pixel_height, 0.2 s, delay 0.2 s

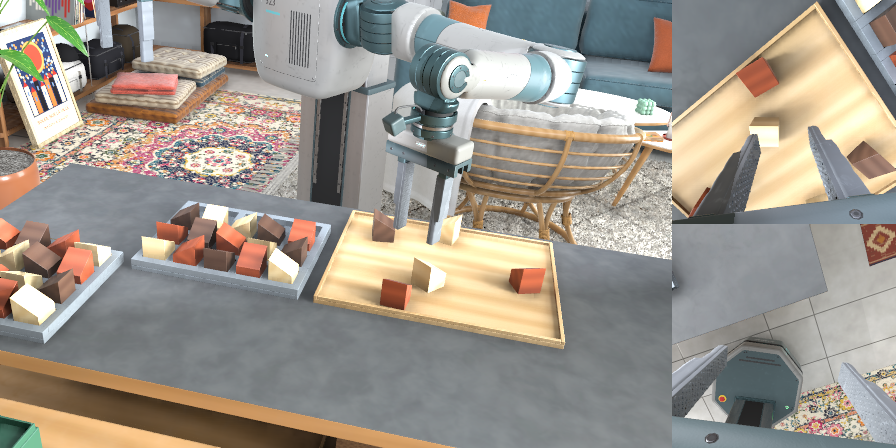R -408 363 1398, 0 100 0, -77 0 64, 128. L 168 511 968, 0 100 1, -74 -1 67, 56. Base. Camera 620, 3 47 88, 100 -7 0

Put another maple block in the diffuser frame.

R125047257 L432243087499518499500 B500500500
